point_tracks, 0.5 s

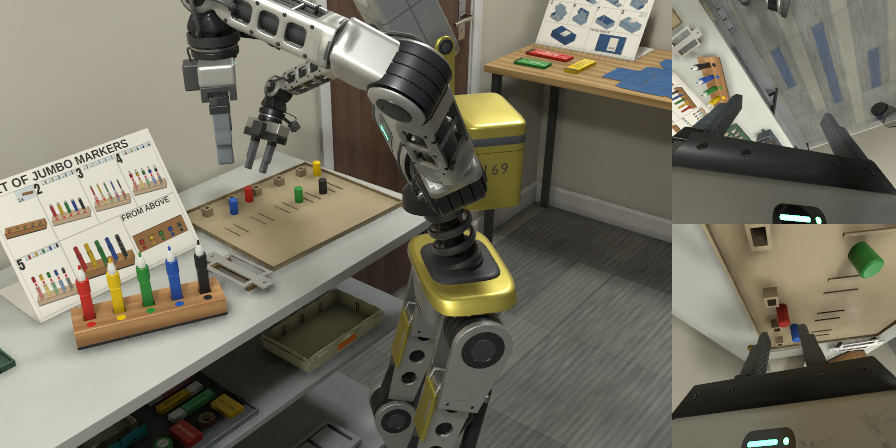R -208 -150 2093, -29 96 3, 80 26 -55, 40. L -156 -120 1127, 4 88 47, 14 46 -88, 110. Base. Camera 935, -4 -88 -47
0: (268.4, 121.2, 2.089)
1: (246.7, 163.0, 2.109)
2: (263.7, 168.0, 2.077)
10: (214.5, 53.6, 1.071)
11: (224.6, 155.5, 1.070)
12: (223.2, 121.2, 1.184)
base: (0.000, 0.000, 0.000)

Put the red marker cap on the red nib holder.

0: (266.1, 129.3, 2.093)
1: (244.5, 170.9, 2.113)
2: (261.5, 176.1, 2.080)
10: (214.5, 53.8, 1.071)
11: (224.6, 155.6, 1.070)
12: (223.2, 121.4, 1.184)
